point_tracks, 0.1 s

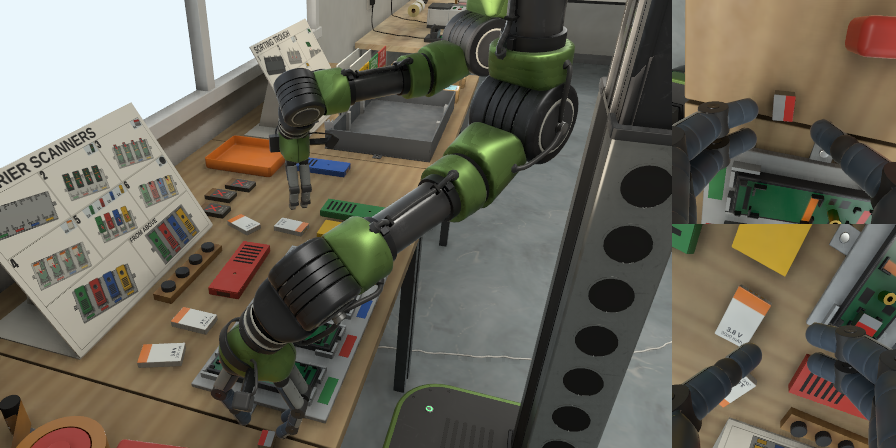R -80 -56 1094, 0 86 52, 26 50 -83, 30, tips 0 -24 145, 12 23 146, -12 23 146. L -91 247 698, 0 85 52, -98 -9 15, 36, tips 0 27 145, 12 -26 146, -12 -26 147. Base. Camera 623, 0 -86 -52
0: (292.7, 138.8, 1.032)
1: (292.6, 189.4, 1.114)
2: (297.6, 200.9, 1.073)
3: (0.000, -0.024, 0.145)
4: (0.012, 0.023, 0.146)
5: (-0.012, 0.023, 0.146)
10: (255.9, 347.3, 0.636)
11: (242.3, 413.6, 0.702)
12: (284.6, 419.8, 0.694)
13: (0.000, 0.027, 0.145)
14: (0.012, -0.026, 0.146)
15: (-0.012, -0.026, 0.147)
base: (0.000, 0.000, 0.000)

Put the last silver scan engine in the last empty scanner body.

3: (0.000, -0.024, 0.146)
5: (-0.012, 0.024, 0.147)
10: (256.0, 347.0, 0.636)
11: (242.2, 413.5, 0.702)
12: (284.5, 419.6, 0.694)
